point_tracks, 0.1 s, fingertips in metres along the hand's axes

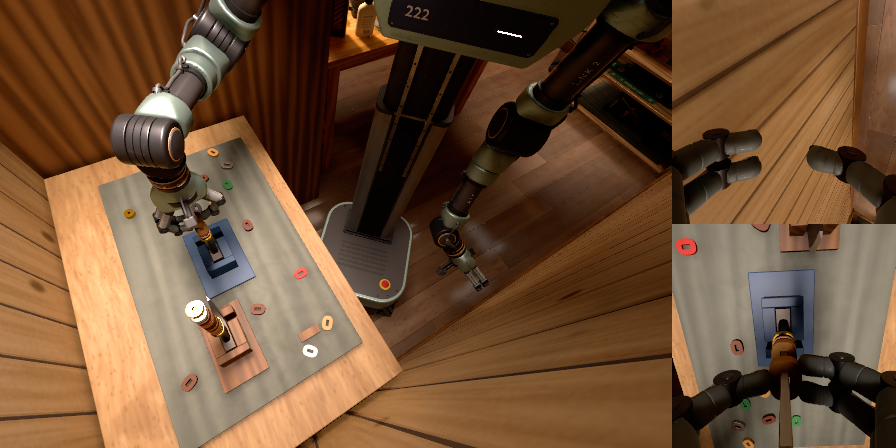R -283 -6 647, -11 46 88, -85 42 -32, 18, tips 0 -18 129, 12 18 130, -12 18 130. L 437 175 996, 58 66 48, -18 -47 86, 33, tips 0 26 130, 12 -24 131, -12 -24 131. Base. Camera 1547, 9 -48 -87
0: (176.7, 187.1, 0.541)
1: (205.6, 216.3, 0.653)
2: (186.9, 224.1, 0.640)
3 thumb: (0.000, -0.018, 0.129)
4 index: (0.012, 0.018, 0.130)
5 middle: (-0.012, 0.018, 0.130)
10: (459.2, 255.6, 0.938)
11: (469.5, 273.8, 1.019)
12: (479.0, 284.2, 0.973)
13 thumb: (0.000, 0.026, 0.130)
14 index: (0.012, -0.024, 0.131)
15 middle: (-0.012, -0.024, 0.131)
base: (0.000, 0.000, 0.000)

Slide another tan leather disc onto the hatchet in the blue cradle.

0: (173.9, 183.8, 0.535)
1: (203.9, 214.0, 0.646)
2: (185.6, 221.5, 0.635)
3 thumb: (0.000, -0.019, 0.128)
10: (459.1, 255.6, 0.938)
11: (469.5, 273.8, 1.019)
12: (478.9, 284.1, 0.973)
13 thumb: (0.000, 0.025, 0.129)
